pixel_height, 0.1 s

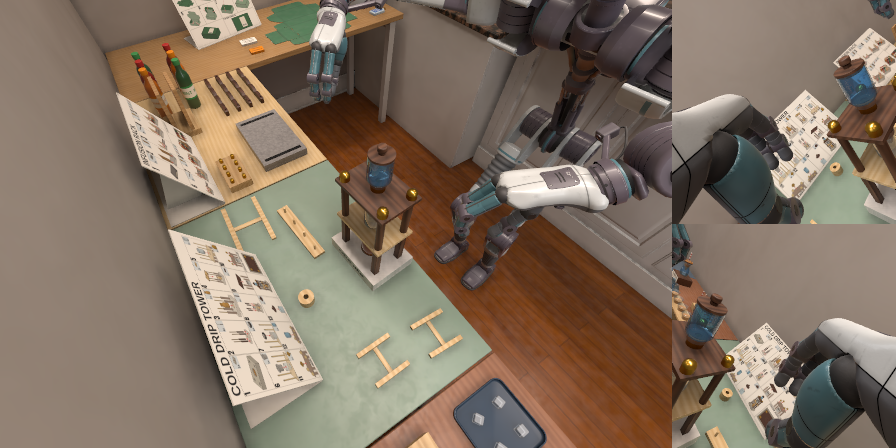R -38 438 699, -12 94 -32, -31 -34 -89, 40, tips 21 28 153, 34 89 155, 9 89 154. L 237 469 318, -34 94 -1, 94 34 1, 47, tips 21 -25 153, 33 -92 155, 9 -92 154. Base. Camera 861, -3 82 58, 100 4 0

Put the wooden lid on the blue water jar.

R326090424500500500501t499500500i500500500m500500500 L480225393500500500501t500500500i500500500 B500500500
